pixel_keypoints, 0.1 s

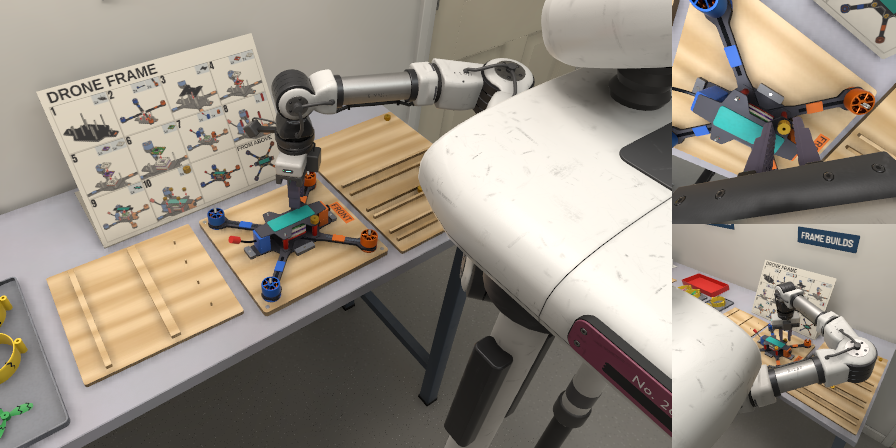R -76 -53 1090, -3 71 70, 17 -69 71, 24. Base. Camera 800, 2 -71 -70

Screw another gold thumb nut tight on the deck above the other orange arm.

R458382499463469501456446499
